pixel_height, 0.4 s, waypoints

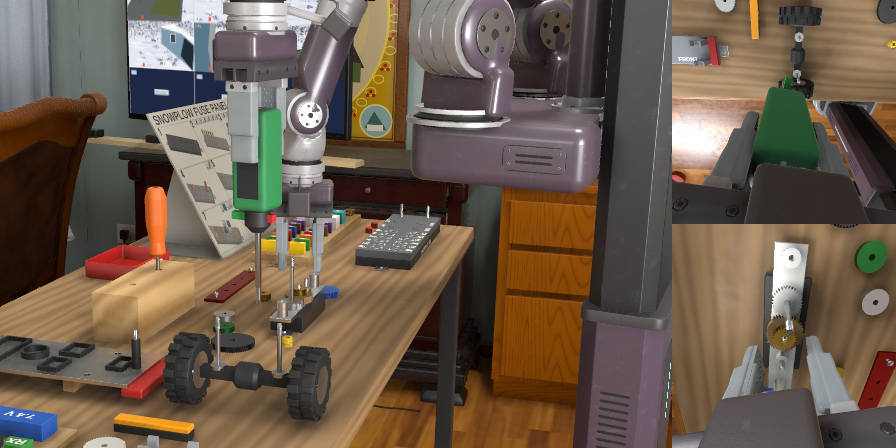R -47 371 1382, 0 100 0, -100 0 1, 41. L -81 147 1014, 1 100 0, 42 0 91, 46. Base. Camera 461, 0 22 98, 100 -2 0

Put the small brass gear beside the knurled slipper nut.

R298284054500500501500 L257146315500499501490 B500500500
